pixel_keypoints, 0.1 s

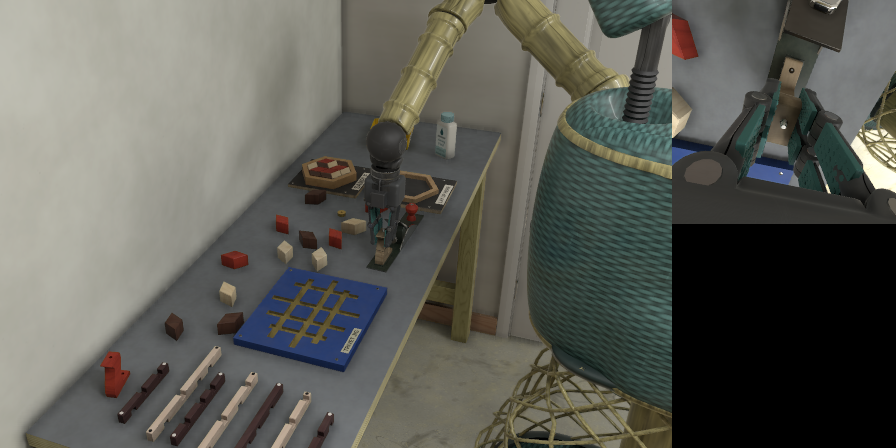R 109 23 1703, 0 86 50, 92 19 -33, 19. Base. Camera 957, -1 -86 -51

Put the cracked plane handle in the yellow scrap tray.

R547438497542506495550509499 B500500500
